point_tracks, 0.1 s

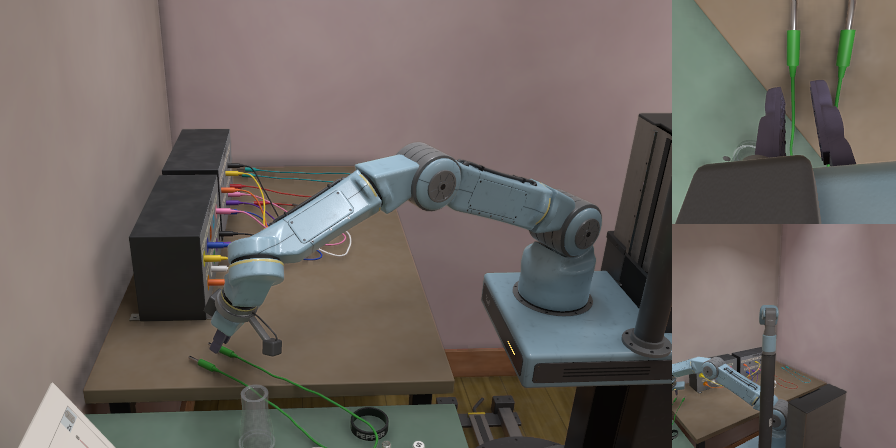R -202 205 1152, -40 75 53, 38 -39 84, 20. Base. Camera 748, 1 -90 -43
0: (239.8, 294.5, 1.088)
1: (210.7, 349.3, 1.135)
2: (223.1, 336.7, 1.168)
base: (0.000, 0.000, 0.000)

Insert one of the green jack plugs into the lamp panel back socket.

0: (234.6, 303.0, 1.098)
1: (206.2, 356.5, 1.146)
2: (219.1, 344.0, 1.179)
